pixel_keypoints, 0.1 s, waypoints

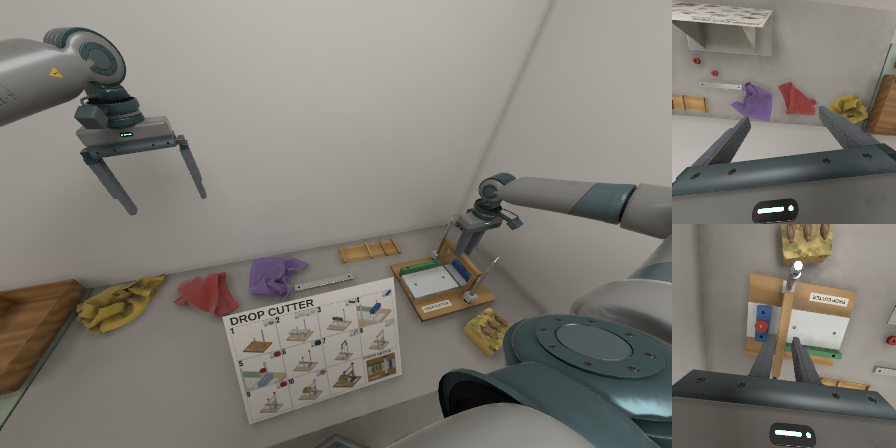R 442 98 780, 0 76 65, -96 18 -21, 29. L -380 -55 508, 0 77 64, -89 30 -35, 128. Base. Camera 1570, 0 -76 -64

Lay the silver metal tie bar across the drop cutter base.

R622492473615529479603535472 L303385500293476501368450500 B499500500
